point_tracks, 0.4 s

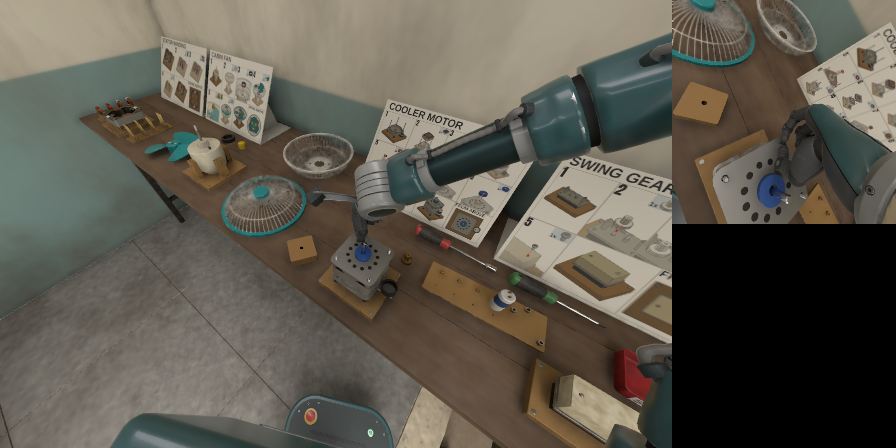R 56 25 560, 1 75 66, 3 -66 75, 0, tips 17 36 106, 22 56 107, 6 45 63, -10 43 56, -22 42 51. Base. Camera 560, 0 -65 -76
0: (361.4, 191.5, 0.480)
1: (358.5, 236.3, 0.552)
2: (358.1, 230.5, 0.567)
3: (0.017, 0.036, 0.106)
4: (0.022, 0.056, 0.107)
5: (0.006, 0.045, 0.063)
6: (-0.010, 0.043, 0.056)
7: (-0.022, 0.042, 0.051)
base: (0.000, 0.000, 0.000)

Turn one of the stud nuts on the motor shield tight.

0: (359.9, 192.9, 0.481)
1: (355.1, 236.8, 0.555)
2: (359.5, 232.0, 0.567)
3: (0.021, 0.050, 0.097)
4: (0.021, 0.045, 0.100)
5: (0.006, 0.044, 0.062)
7: (-0.021, 0.041, 0.052)
